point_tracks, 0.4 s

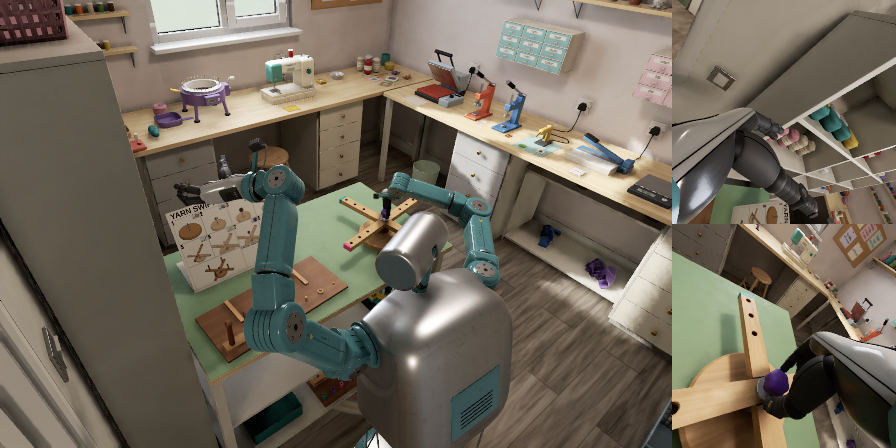R 204 -50 1704, -4 80 60, -5 -60 80, 28, tips 15 16 124, 15 76 125, 6 43 70. L -304 -113 942, -59 -45 67, 76 -60 27, 96, tips 15 12 123, 21 -106 124, 4 -106 125. Base. Camera 1120, 3 -80 -60
0: (388.3, 185.8, 1.632)
1: (385.8, 214.2, 1.684)
2: (384.1, 207.4, 1.723)
3: (0.015, 0.016, 0.124)
4: (0.015, 0.076, 0.125)
5: (0.006, 0.043, 0.070)
10: (222.6, 194.5, 0.862)
11: (222.0, 159.0, 0.958)
12: (178.8, 188.0, 0.927)
13: (0.015, 0.012, 0.123)
14: (0.021, -0.106, 0.124)
15: (0.004, -0.106, 0.125)
base: (0.000, 0.000, 0.000)

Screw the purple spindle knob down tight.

0: (386.4, 186.7, 1.625)
1: (383.9, 215.2, 1.678)
2: (382.3, 208.4, 1.716)
3: (0.015, 0.017, 0.124)
5: (0.006, 0.044, 0.074)
